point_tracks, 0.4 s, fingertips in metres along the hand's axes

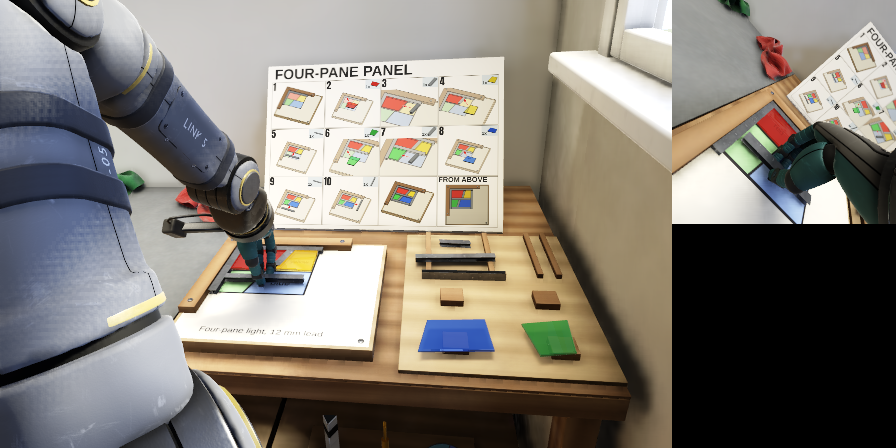R -106 74 728, 7 90 44, 15 -44 88, 6, tips 13 30 104, 20 49 105, 5 49 105. Base. Camera 1269, -7 -90 -44
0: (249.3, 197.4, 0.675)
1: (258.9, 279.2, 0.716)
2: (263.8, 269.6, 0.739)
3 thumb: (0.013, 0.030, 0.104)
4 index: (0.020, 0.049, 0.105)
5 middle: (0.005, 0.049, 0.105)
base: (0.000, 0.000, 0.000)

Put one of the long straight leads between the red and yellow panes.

0: (249.3, 197.3, 0.675)
1: (258.8, 279.4, 0.716)
2: (264.1, 269.1, 0.740)
3 thumb: (0.013, 0.029, 0.104)
4 index: (0.020, 0.050, 0.105)
5 middle: (0.005, 0.050, 0.105)
